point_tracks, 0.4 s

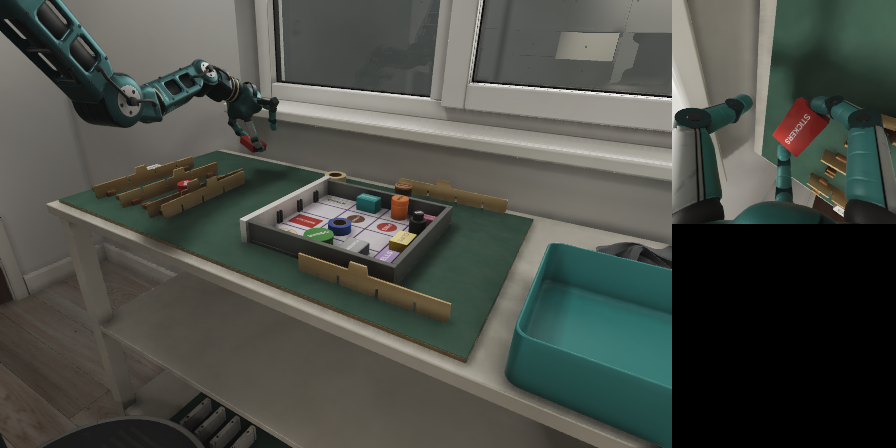R -213 -241 1162, 20 58 79, -73 62 -27, 76, tips 0 -50 152, 38 22 153, -38 22 153. Base. Camera 407, 1 -90 -43
0: (241.4, 100.1, 1.067)
1: (271.1, 125.7, 1.175)
2: (243.9, 145.4, 1.149)
3: (0.000, -0.050, 0.152)
4: (0.038, 0.022, 0.153)
5: (-0.038, 0.022, 0.153)
base: (0.000, 0.000, 0.000)

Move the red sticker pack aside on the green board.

0: (241.6, 107.5, 0.991)
1: (275.3, 135.6, 1.089)
2: (251.7, 155.3, 1.068)
4: (0.031, 0.018, 0.152)
5: (-0.031, 0.018, 0.152)
